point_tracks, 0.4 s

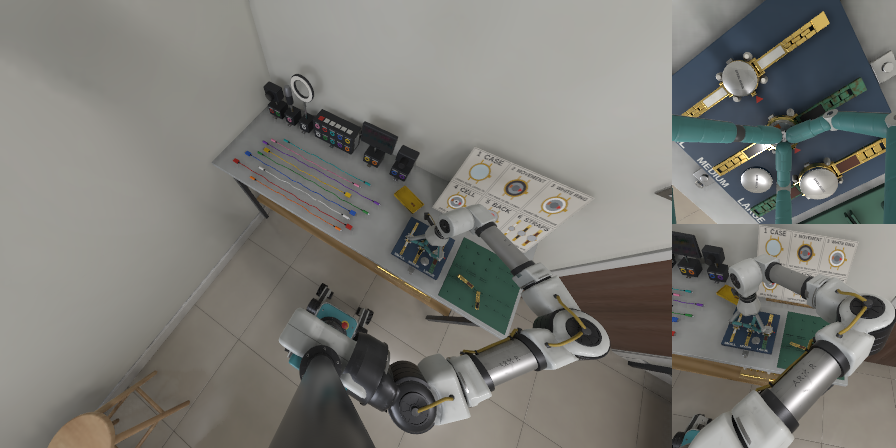R 376 100 975, 1 36 93, 99 9 -5, 5, tips 0 -9 166, 8 4 166, -8 4 166. Base. Camera 951, -1 -36 -93
0: (432.2, 237.6, 0.863)
1: (418.4, 245.6, 0.976)
2: (424.2, 246.2, 0.975)
3: (0.000, -0.009, 0.166)
4: (0.008, 0.004, 0.166)
5: (-0.008, 0.004, 0.166)
base: (0.000, 0.000, 0.000)

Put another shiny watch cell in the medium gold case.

0: (432.0, 237.8, 0.865)
1: (418.0, 245.7, 0.978)
2: (424.3, 246.3, 0.977)
3: (0.000, -0.010, 0.166)
4: (0.009, 0.005, 0.166)
5: (-0.009, 0.005, 0.166)
